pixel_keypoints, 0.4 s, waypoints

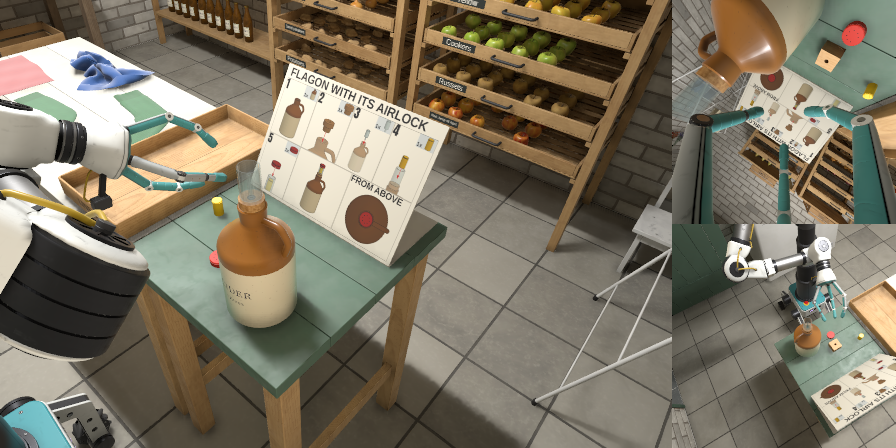R -217 -97 827, 73 8 68, -58 -45 68, 70, tips 0 -42 200, 36 21 199, -36 21 199. Base. Camera 716, 3 -75 -66

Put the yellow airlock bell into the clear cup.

R330358610386422626361402605t500500500i500500500m500500500 B500500500
